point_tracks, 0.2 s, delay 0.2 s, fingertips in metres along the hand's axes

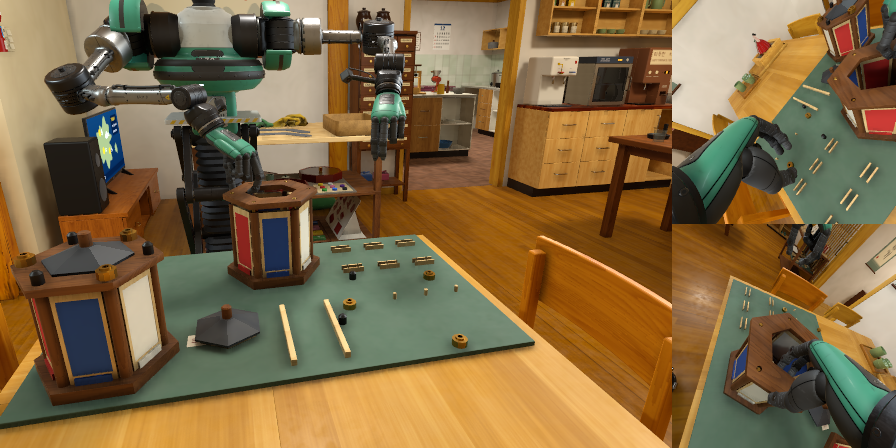R -215 -86 1004, -3 93 36, 97 11 -21, 36, tips 18 23 127, 25 74 126, 1 73 125, -10 41 66, -22 39 60. L 102 -166 1020, 1 94 33, 12 -33 94, 26, tips 15 -26 124, 24 -67 125, 6 -68 125, -10 -40 66, -21 -39 60. Base. Camera 468, 0 -94 -34
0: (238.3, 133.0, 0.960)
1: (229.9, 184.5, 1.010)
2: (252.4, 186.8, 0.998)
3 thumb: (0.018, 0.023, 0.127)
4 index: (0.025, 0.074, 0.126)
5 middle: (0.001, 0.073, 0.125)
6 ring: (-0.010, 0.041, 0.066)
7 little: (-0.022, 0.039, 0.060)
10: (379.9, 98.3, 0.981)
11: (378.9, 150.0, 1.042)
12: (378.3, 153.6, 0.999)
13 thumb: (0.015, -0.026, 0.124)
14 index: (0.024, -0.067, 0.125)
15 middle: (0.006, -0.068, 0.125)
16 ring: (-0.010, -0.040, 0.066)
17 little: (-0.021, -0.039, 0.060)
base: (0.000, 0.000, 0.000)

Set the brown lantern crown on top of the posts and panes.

0: (238.6, 137.3, 0.964)
1: (233.4, 188.8, 1.012)
2: (249.7, 190.4, 1.003)
3 thumb: (0.019, 0.056, 0.118)
4 index: (0.023, 0.058, 0.122)
5 middle: (0.002, 0.059, 0.119)
7 little: (-0.021, 0.039, 0.060)
10: (379.9, 98.3, 0.981)
11: (378.9, 150.0, 1.042)
12: (378.3, 153.5, 0.999)
14 index: (0.023, -0.068, 0.125)
17 little: (-0.021, -0.039, 0.059)
